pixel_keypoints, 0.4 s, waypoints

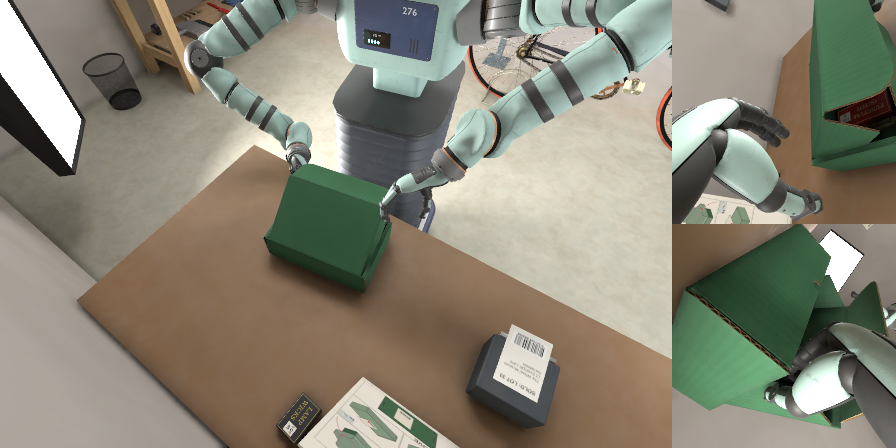R -104 -62 854, -46 77 -44, 87 32 -37, 0, tips 12 32 103, 18 40 105, 4 44 105. L 134 -19 691, -7 77 64, 99 -3 14, 60, tips 12 -2 104, 17 -75 106, 3 -75 105. Base. Camera 761, -5 -56 -83

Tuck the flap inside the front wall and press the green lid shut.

R480409500453459500460462500t504528486i497478487m500498499 L532383517545443547512468522t500500500i500500500m500500500 B500500500
